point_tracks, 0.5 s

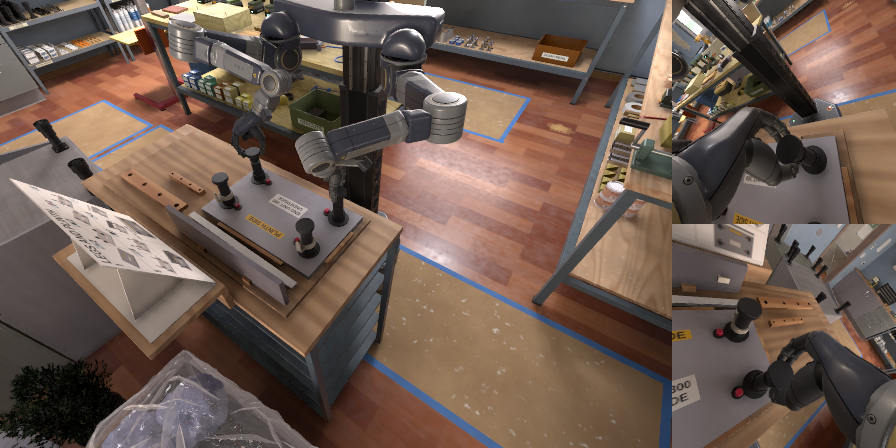R -267 -230 1028, 4 67 74, -100 7 -1, 41, tips 15 17 124, 24 73 126, 7 74 125, -10 42 56, -22 42 51. L 1 -91 890, 4 66 75, -20 74 -64, 41, tips 15 -18 124, 24 -75 126, 6 -73 125, -10 -42 56, -22 -42 51. Base. Camera 1605, -4 -67 -75
0: (241.4, 116.1, 0.939)
1: (260.7, 149.9, 1.029)
2: (241.4, 151.2, 1.028)
3: (0.015, 0.017, 0.124)
4: (0.024, 0.073, 0.126)
5: (0.007, 0.074, 0.125)
6: (-0.010, 0.042, 0.056)
7: (-0.022, 0.042, 0.051)
10: (333.8, 153.9, 0.800)
11: (333.3, 197.4, 0.871)
12: (337.6, 182.5, 0.910)
13: (0.015, -0.018, 0.124)
14: (0.024, -0.075, 0.126)
15: (0.006, -0.073, 0.125)
16: (-0.010, -0.042, 0.056)
17: (-0.022, -0.042, 0.051)
base: (0.000, 0.000, 0.000)

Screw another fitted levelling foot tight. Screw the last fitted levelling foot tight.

0: (241.8, 115.9, 0.940)
1: (261.7, 149.9, 1.029)
2: (240.7, 151.0, 1.029)
3: (0.015, 0.013, 0.125)
4: (0.024, 0.076, 0.126)
5: (0.007, 0.077, 0.126)
7: (-0.021, 0.041, 0.052)
10: (334.0, 153.8, 0.800)
11: (333.3, 197.9, 0.869)
12: (338.6, 181.8, 0.911)
13: (0.014, -0.015, 0.125)
14: (0.023, -0.078, 0.126)
15: (0.006, -0.076, 0.125)
17: (-0.021, -0.042, 0.051)
